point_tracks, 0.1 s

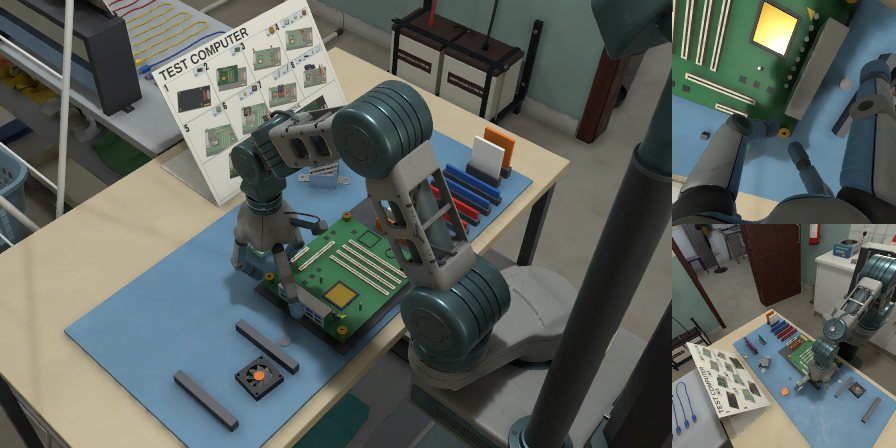R -120 79 1313, -2 70 71, -89 31 -33, 23, tips 0 -21 158, 119 0 142, 0 21 157, -119 0 142. Base. Camera 1070, 1 -70 -72
0: (264.8, 219.7, 1.227)
1: (279.2, 262.9, 1.320)
2: (257.0, 270.9, 1.305)
3: (0.000, -0.021, 0.158)
4: (0.119, 0.000, 0.142)
5: (0.000, 0.021, 0.157)
6: (-0.119, 0.000, 0.142)
base: (0.000, 0.000, 0.000)

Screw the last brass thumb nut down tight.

0: (264.5, 218.6, 1.225)
1: (279.1, 262.0, 1.317)
2: (256.7, 270.1, 1.303)
4: (0.123, 0.000, 0.140)
5: (0.000, 0.022, 0.157)
6: (-0.124, 0.000, 0.139)
